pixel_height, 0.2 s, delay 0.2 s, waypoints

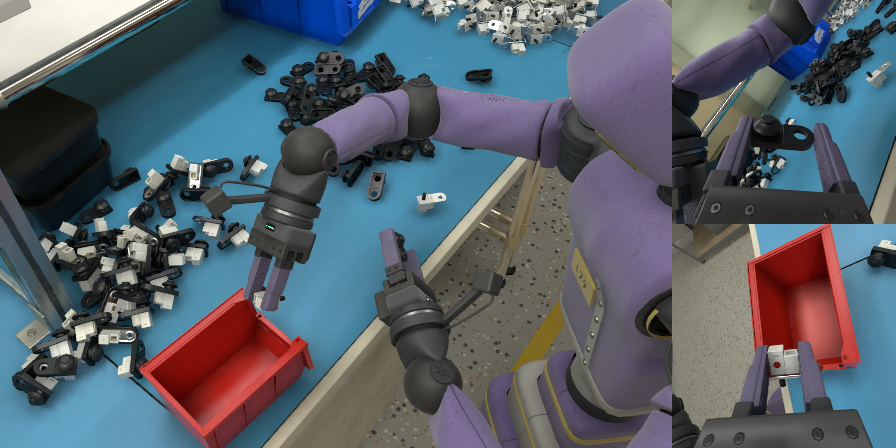R -91 642 448, -32 67 -66, -66 35 67, 24. L 77 636 512, -15 -9 99, 51 85 15, 52. Camera 791, 0 75 66, 100 0 0

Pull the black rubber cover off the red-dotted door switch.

R226354102542496515476 L397279138508509426490
